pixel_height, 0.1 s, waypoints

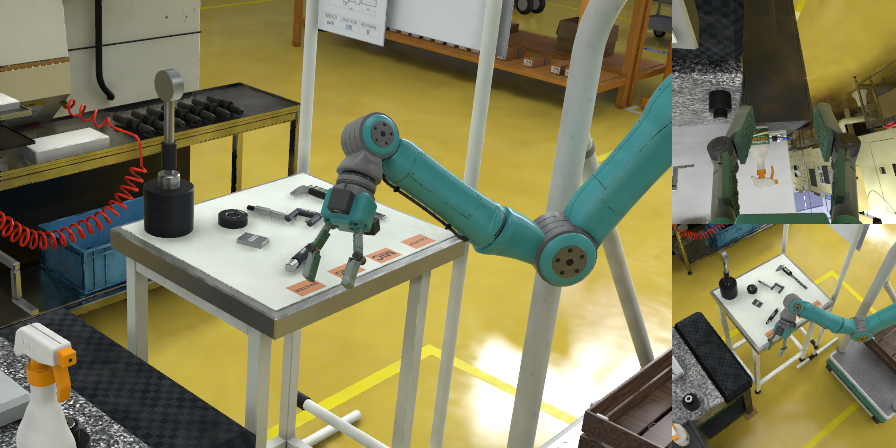R 36 661 1339, -22 75 -63, 89 -10 -44, 53. Camera 751, 3 39 92, 100 -7 0

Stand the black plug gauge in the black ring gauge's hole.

R315236089504514509500
